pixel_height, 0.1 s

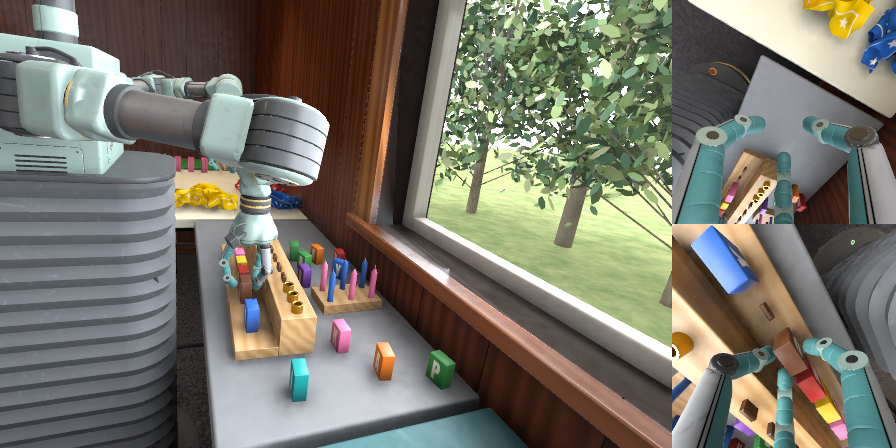R -138 361 728, -1 100 0, -73 -1 69, 31, tips 0 -18 147, 30 16 149, -16 11 146. L -332 224 1245, 0 100 0, 20 0 98, 49, tips 0 33 146, 28 -17 147, -28 -17 147. Base. Camera 427, 3 29 96, 99 -11 0

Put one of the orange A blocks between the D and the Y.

R251265099500500500499t500499500i500500500m500501500 L226166203500500500501t500500500i500500500m500500500 B500500500
